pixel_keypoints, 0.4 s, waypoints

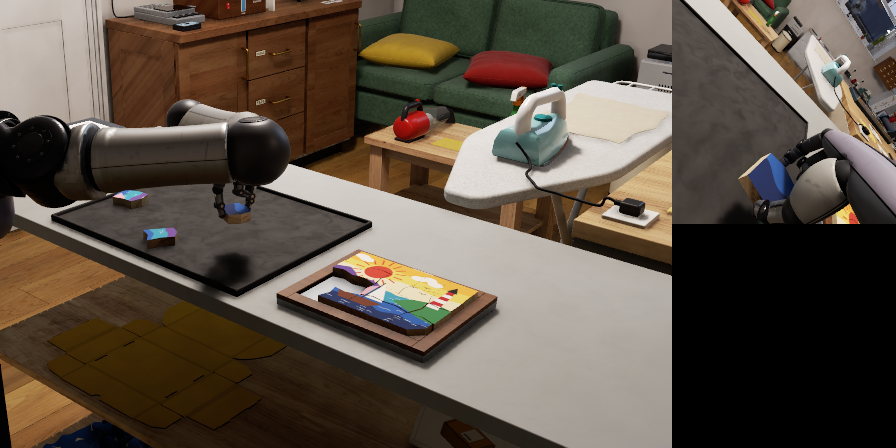R -174 -28 1569, -3 92 40, 78 -23 59, 27, tips 12 12 104, 13 64 105, 6 38 52, -9 36 47. Base. Camera 1522, 3 -92 -39

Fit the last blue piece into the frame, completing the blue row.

R464426423459535426468524425t501512499i500488498m500500500r500500500 B500500500
